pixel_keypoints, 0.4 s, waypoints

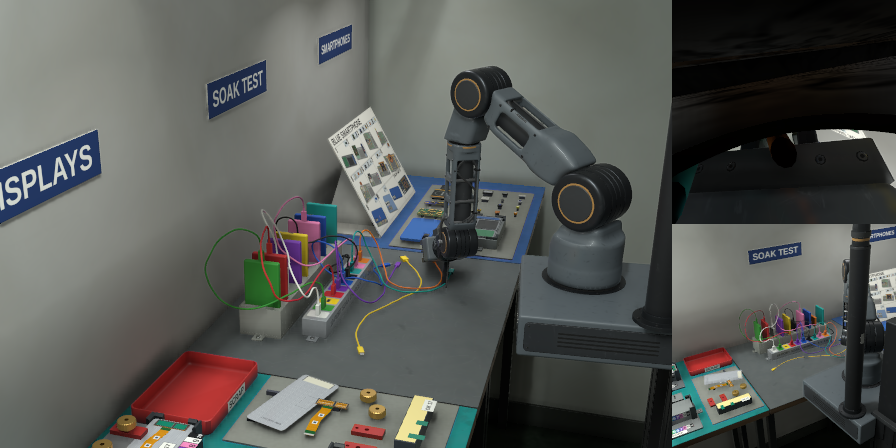R 236 69 2105, -17 16 97, -98 7 -19, 16. Base. Camera 802, 0 -94 -34

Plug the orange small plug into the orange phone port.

R611534501601544500592544501 B500500500
